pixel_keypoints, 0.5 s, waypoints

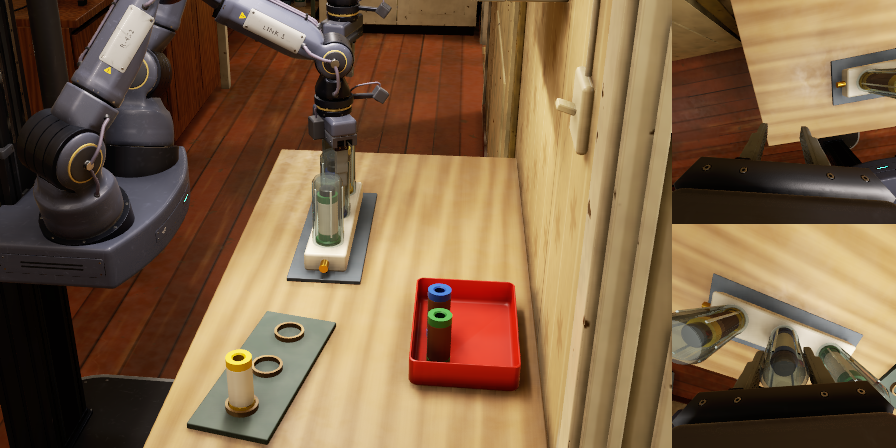R -2 -94 1736, 1 89 46, 34 43 -84, 54. L 16 -316 1991, 1 89 45, -38 42 -82, 46. Base. Camera 839, -1 -89 -46

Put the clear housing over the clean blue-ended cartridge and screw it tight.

R497331500489410503506437496 L506193500501283500512270500 B500500500
